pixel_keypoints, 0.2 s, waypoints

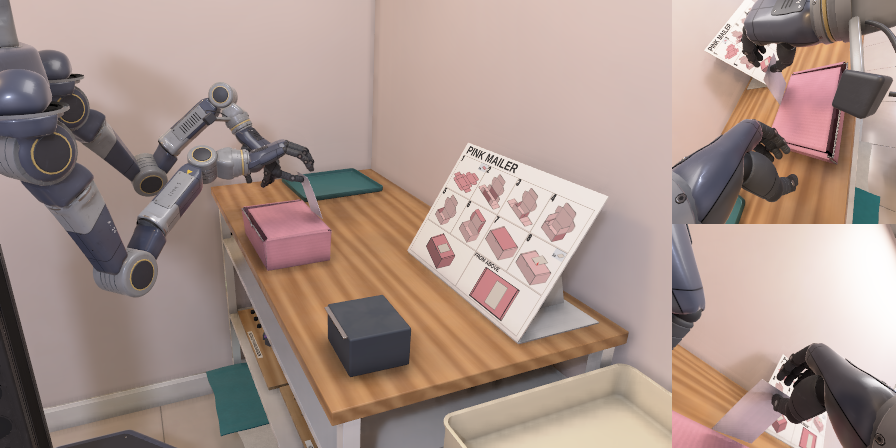R -78 -125 1286, 78 51 36, 57 -81 -10, 20, tips 15 30 124, 21 65 125, 4 65 126, -13 65 122, -28 67 109. L -212 -117 1431, -7 91 40, -91 -22 35, 31, tips 15 -23 125, 21 -70 125, 4 -70 125, -12 -70 122, -27 -73 109. Base. Camera 1419, 0 -93 -38

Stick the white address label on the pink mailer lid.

R426379500461433500472409500t500500500i500500500m500500500r500500500l500500500 L421368500411431501430436499t500500500i500500500m500500500r500500500l500500500 B500500500
